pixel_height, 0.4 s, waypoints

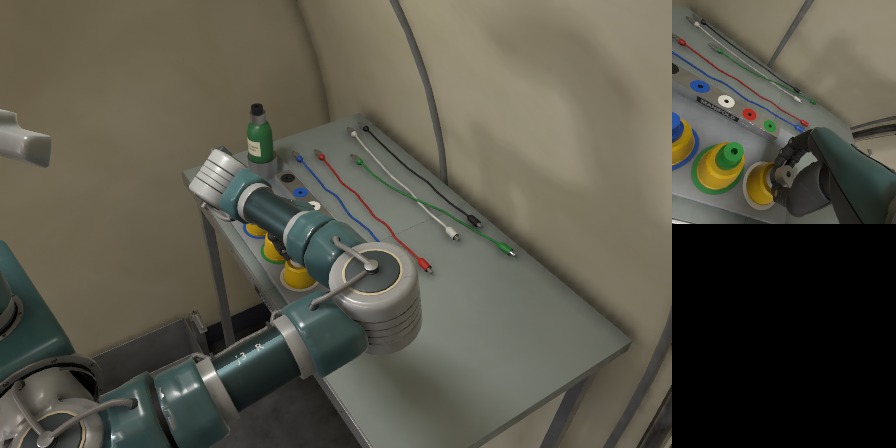R -68 720 724, 2 100 0, 93 -2 37, 21, tips 14 32 124, 25 66 125, 6 70 125, -10 43 56, -22 42 51. Base. Camera 794, 0 67 74, 100 0 0

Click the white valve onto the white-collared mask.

R296246082500500500504t501496500i499500500m500498500r500499504l500499504 B500500500
